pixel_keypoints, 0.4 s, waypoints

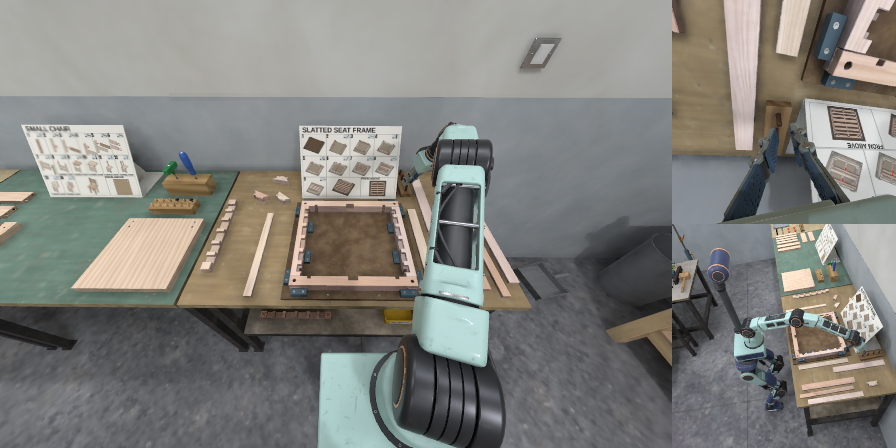R 314 -188 966, -17 31 94, -91 32 -27, 21. Base. Head 0 49. Camera 689, 0 -66 -75

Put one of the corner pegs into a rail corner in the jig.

R585415522574435519566438520 B500500500 E500499
